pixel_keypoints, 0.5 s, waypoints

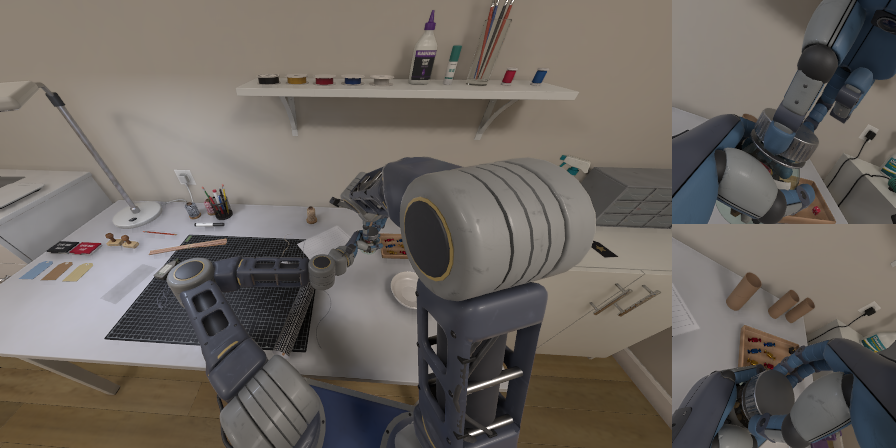R 106 23 682, -5 77 64, 64 -47 61, 38, tips 12 13 104, 20 65 105, 3 64 105, -8 37 47. L 134 52 712, 98 2 21, 14 69 -71, 20, tips 13 -19 103, 18 -55 104, 4 -47 103, -10 -53 100. Camera 697, 0 -76 -65

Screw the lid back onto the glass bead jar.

R540462500526509529541512472t504544481i498475493m501478492r500500500 L504522499541527507540518492t502464486i499509498m501518490r500509496
